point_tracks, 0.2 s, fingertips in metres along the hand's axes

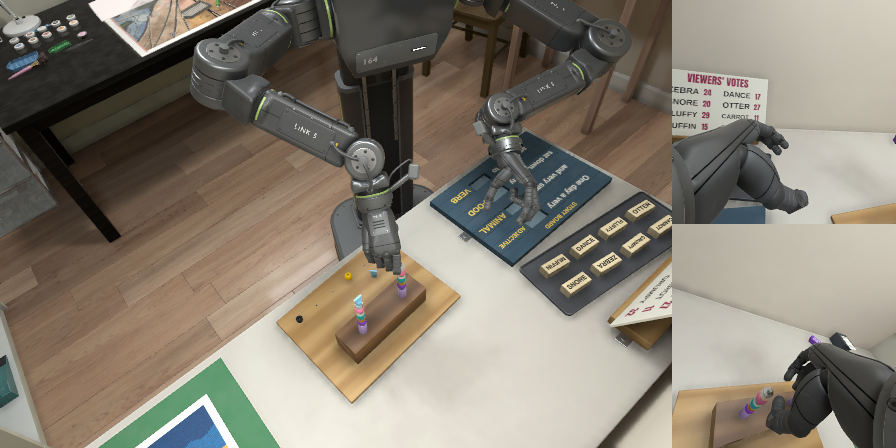R 110 69 864, 26 62 74, 3 76 -65, 13, tips 14 22 90, 14 57 91, 6 37 61, -8 35 53, -18 33 49. L 328 -23 917, -36 92 16, -75 -38 54, 55, tips 13 -6 104, 20 -74 106, 5 -73 105, -8 -34 56, -18 -33 50. Base. Camera 906, -13 -62 -77
0: (383.0, 220.1, 0.775)
1: (393.9, 253.7, 0.874)
2: (395.9, 268.2, 0.853)
3 thumb: (0.014, 0.022, 0.090)
4 index: (0.014, 0.057, 0.091)
5 middle: (0.006, 0.037, 0.061)
6 ring: (-0.008, 0.035, 0.053)
7 little: (-0.018, 0.033, 0.049)
10: (529.5, 153.0, 0.898)
11: (485.6, 204.2, 0.937)
12: (522.1, 218.5, 0.897)
13 thumb: (0.013, -0.006, 0.104)
14 index: (0.020, -0.074, 0.106)
15 middle: (0.005, -0.073, 0.105)
16 ring: (-0.008, -0.034, 0.056)
17 little: (-0.018, -0.033, 0.050)
base: (0.000, 0.000, 0.000)

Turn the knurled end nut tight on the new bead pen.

0: (394.9, 217.3, 0.770)
1: (397.8, 251.6, 0.872)
2: (400.0, 266.1, 0.852)
5 middle: (0.005, 0.037, 0.062)
6 ring: (-0.008, 0.035, 0.054)
7 little: (-0.018, 0.033, 0.050)
10: (501.7, 173.3, 0.900)
11: (458.5, 222.2, 0.946)
12: (492.5, 238.4, 0.904)
13 thumb: (0.013, -0.005, 0.104)
14 index: (0.020, -0.073, 0.106)
16 ring: (-0.008, -0.034, 0.055)
17 little: (-0.017, -0.033, 0.050)
